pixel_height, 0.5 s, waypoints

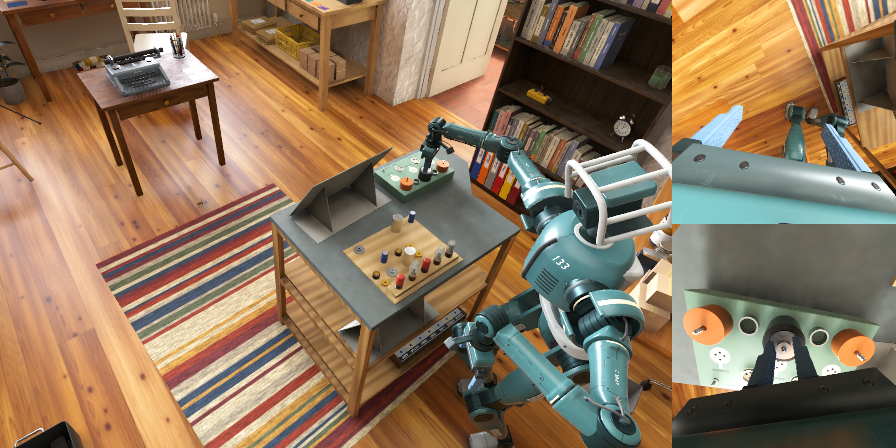R 462 1169 1553, 0 100 0, -49 0 -87, 25. L 411 1074 571, 0 100 0, 1 0 100, 110. Base. Camera 1282, 4 70 71, 100 -5 0

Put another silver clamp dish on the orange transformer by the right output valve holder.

R428168154500500500505 L468364208500500500500 B500500500
